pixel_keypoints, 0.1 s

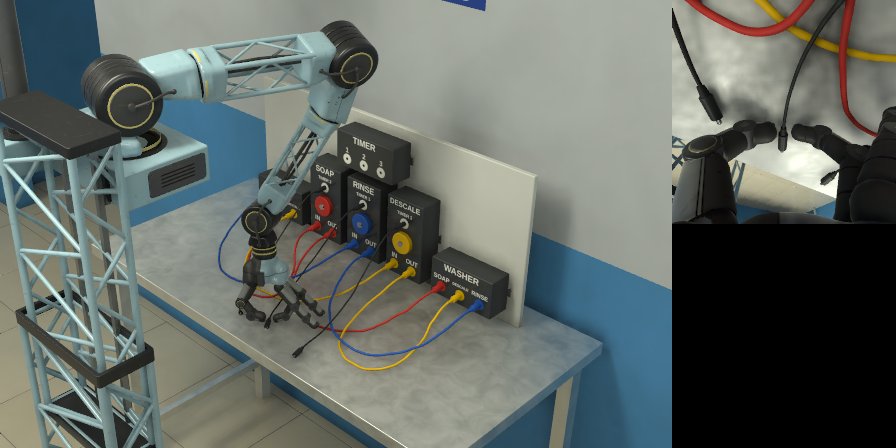R -167 242 2420, 4 94 34, 99 0 -14, 17, tips 0 -21 157, 30 124 157, 0 19 160, -30 119 162. Camera 1382, 0 -88 -48

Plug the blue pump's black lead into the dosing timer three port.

R430576501428642500439642501t500501501i500501500m500498500r500506494
